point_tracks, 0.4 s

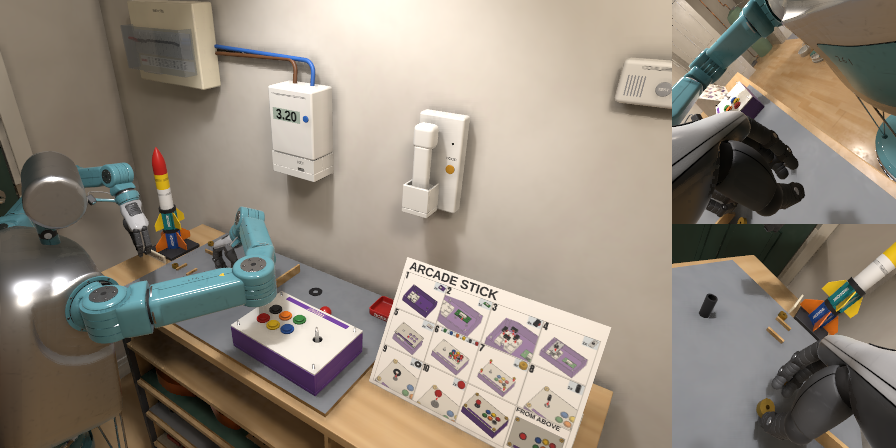R -326 139 1456, 1 89 46, -78 -28 55, 27, tips 15 26 124, 24 68 125, 6 68 125. L -559 73 1385, 1 89 46, -69 -33 65, 15, tips 15 -32 124, 24 -62 125, 6 -61 125. Base. Camera 842, -1 -89 -46
0: (222.4, 234.3, 1.400)
1: (232.3, 271.8, 1.443)
2: (221.9, 266.6, 1.469)
3: (0.015, 0.026, 0.124)
4: (0.024, 0.068, 0.125)
5: (0.006, 0.068, 0.125)
10: (131.4, 210.9, 1.329)
11: (137.4, 246.3, 1.396)
12: (142.6, 250.7, 1.373)
13: (0.015, -0.032, 0.124)
14: (0.024, -0.062, 0.125)
15: (0.006, -0.061, 0.125)
base: (0.000, 0.000, 0.000)

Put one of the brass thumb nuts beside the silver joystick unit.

0: (223.3, 240.0, 1.410)
1: (233.1, 277.1, 1.453)
2: (222.8, 271.8, 1.479)
4: (0.024, 0.069, 0.125)
14: (0.024, -0.061, 0.126)
